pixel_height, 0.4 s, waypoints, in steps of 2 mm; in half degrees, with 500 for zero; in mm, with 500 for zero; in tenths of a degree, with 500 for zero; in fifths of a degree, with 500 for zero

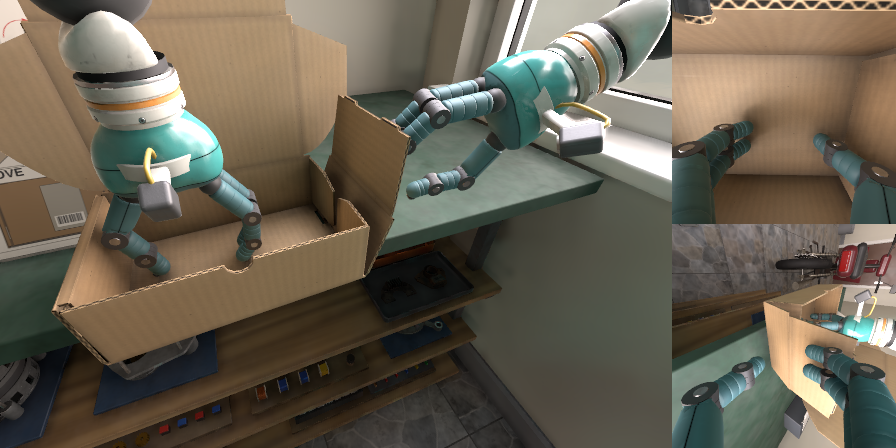R 75 144 274, -81 58 -7, -54 -80 -26, 42, tips 0 -30 146, 12 31 147, -12 28 146. L -142 216 228, -2 100 6, -93 1 -36, 66, tips 0 41 145, 12 -41 145, -12 -45 146. Base. Head -27 38. Camera 1034, 0 61 79, 100 0 0

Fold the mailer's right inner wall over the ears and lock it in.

R360177446502497488501t500500500i500500499m500501500 L200262402500500501511t500507501i500494502m500498500 B500500500
